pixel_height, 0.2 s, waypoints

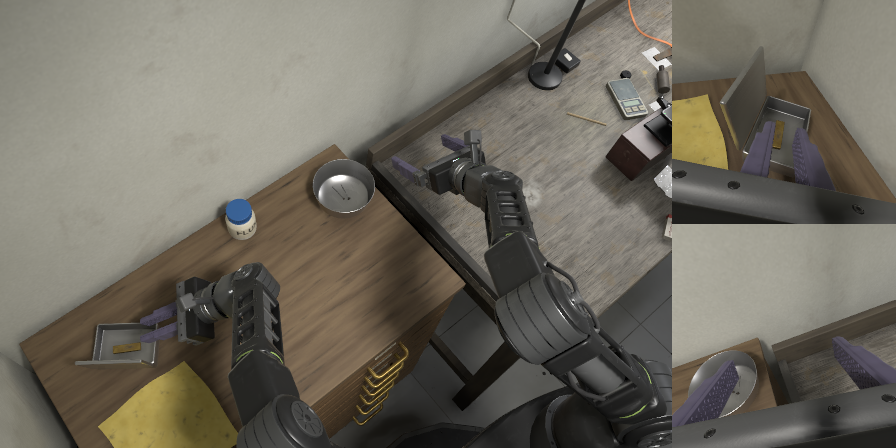R 215 1072 733, -39 58 72, 88 0 48, 110. L -316 1160 376, -81 57 -12, -15 -1 99, 23. Camera 1261, 3 89 46, 100 -3 0

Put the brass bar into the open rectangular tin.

R421151190 L165323120499500500540
